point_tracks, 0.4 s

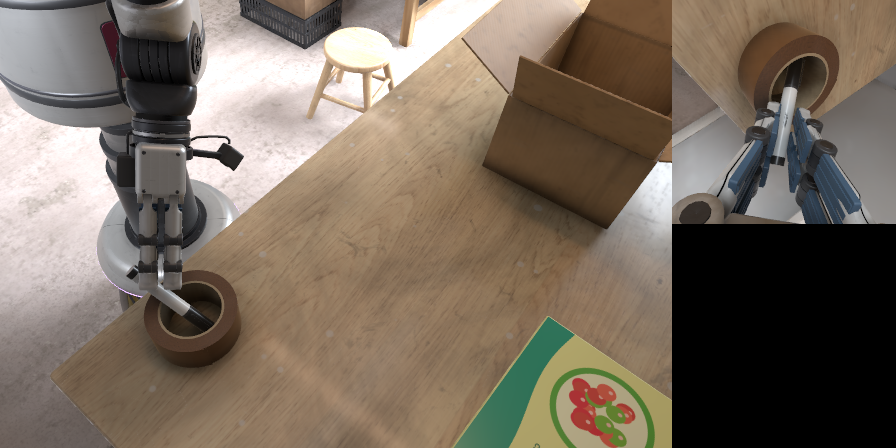R -215 56 646, -9 96 26, 29 28 -92, 16. Camera 643, 4 -61 -79
0: (160.5, 172.5, 0.614)
1: (160.1, 263.6, 0.662)
2: (159.5, 274.0, 0.630)

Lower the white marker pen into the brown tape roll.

0: (160.5, 172.7, 0.613)
1: (160.2, 261.6, 0.669)
2: (159.6, 276.5, 0.623)
